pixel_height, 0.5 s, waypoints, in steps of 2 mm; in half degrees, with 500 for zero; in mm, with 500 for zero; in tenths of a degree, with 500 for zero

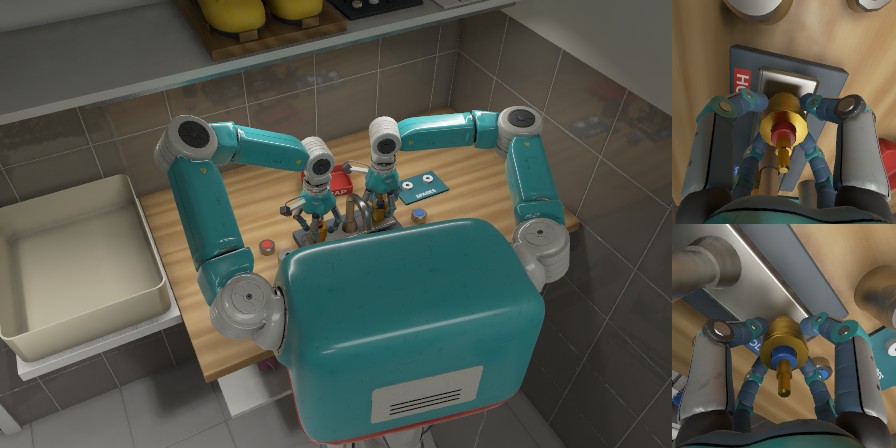R 108 964 1034, 1 100 0, 87 -1 49, 42, tips 0 -28 123, 28 0 123, 0 28 123, -28 0 123. L -45 963 959, 1 100 0, -99 1 12, 43, tips 0 28 123, 28 0 124, 0 -28 123, -28 0 123. Base. Camera 1857, 0 70 71, 100 0 0

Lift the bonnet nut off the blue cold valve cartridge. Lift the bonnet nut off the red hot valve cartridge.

R379206446501634500503t500499500i502500500m500502500r498500500 L318227447501628499503t500501500i502500500m500498500r498500500 B500500500
